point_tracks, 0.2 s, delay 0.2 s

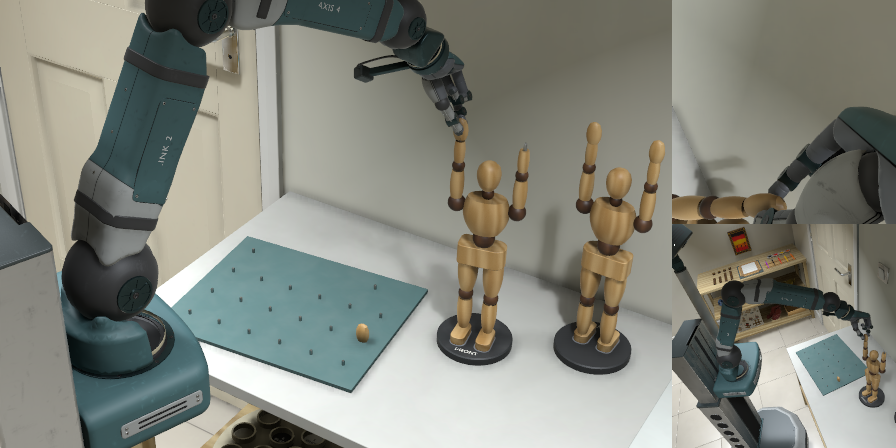R 188 -155 1699, 37 85 38, 35 -50 79, 4, tips 15 33 124, 16 59 126, 7 44 67. Camera 1194, 0 -84 -54
0: (432.2, 48.9, 1.654)
1: (456.7, 124.2, 1.690)
2: (460.8, 117.5, 1.708)
3: (0.015, 0.033, 0.124)
4: (0.016, 0.059, 0.126)
5: (0.007, 0.044, 0.067)

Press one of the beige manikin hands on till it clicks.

0: (432.2, 49.7, 1.654)
1: (456.3, 125.4, 1.689)
2: (461.0, 117.8, 1.710)
3: (0.015, 0.029, 0.124)
4: (0.016, 0.062, 0.126)
5: (0.006, 0.044, 0.067)
